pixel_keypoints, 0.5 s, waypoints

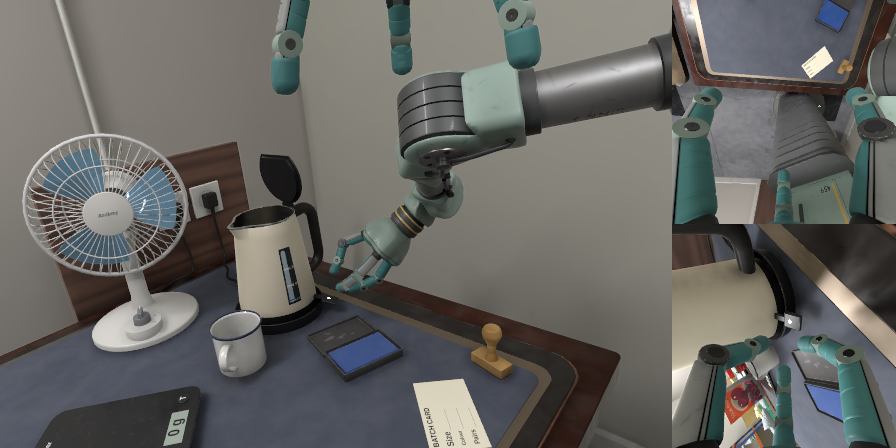R 16 107 825, -69 68 26, 55 72 -42, 38, tips 0 -27 147, 23 13 146, -23 13 146. L 44 -114 299, 11 93 34, 16 -36 92, 142, tips 0 82 147, 71 -41 147, -71 -41 147. Camera 462, -11 -93 -34

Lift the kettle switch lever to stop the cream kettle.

R539552529487592527504630526t500500500i500500500m500500500 L550070500564253500558254499
